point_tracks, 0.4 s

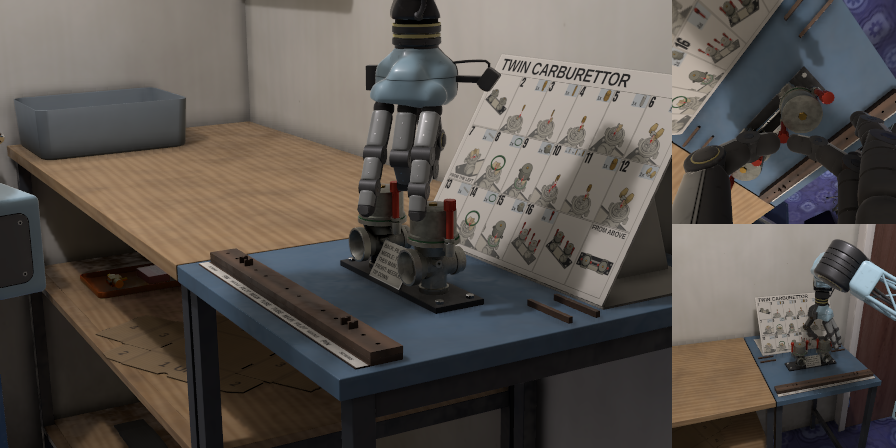R 102 -47 1409, 2 97 24, -37 24 -90, 7, tips 0 -17 158, 30 95 176, 0 14 161, -30 103 173. Base. Camera 1232, -3 -97 -24
0: (415.9, 90.6, 1.380)
1: (419.5, 183.5, 1.422)
2: (412.9, 188.0, 1.397)
3: (0.000, -0.017, 0.158)
4: (0.030, 0.095, 0.176)
5: (0.000, 0.014, 0.161)
6: (-0.030, 0.103, 0.173)
base: (0.000, 0.000, 0.000)

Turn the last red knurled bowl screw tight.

0: (416.0, 88.3, 1.381)
1: (410.7, 181.1, 1.425)
2: (422.0, 186.1, 1.395)
3: (0.000, -0.020, 0.158)
4: (0.030, 0.106, 0.170)
5: (0.000, 0.018, 0.161)
6: (-0.030, 0.111, 0.168)
